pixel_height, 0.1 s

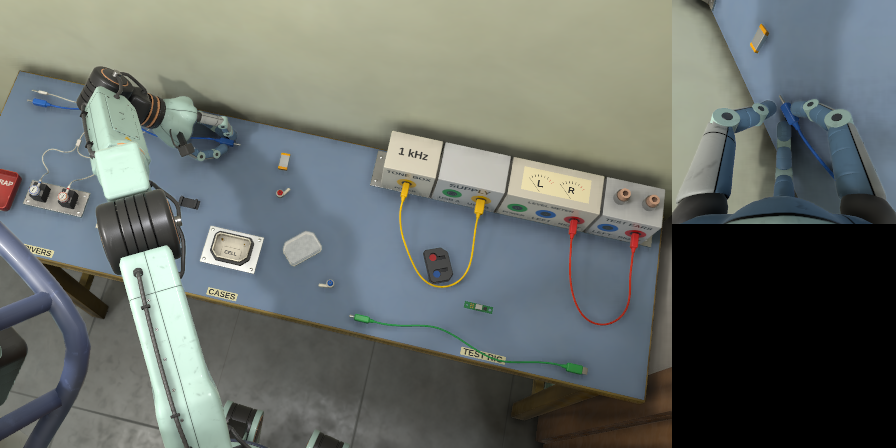R -208 1304 632, 71 71 3, -71 71 -4, 20, tips 0 -19 147, 15 9 147, -15 9 147. Base. Camera 1323, 1 94 33, 100 -1 0

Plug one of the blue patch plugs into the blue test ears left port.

R223138017500500500490t500506500i495497500m505497500 B500500500
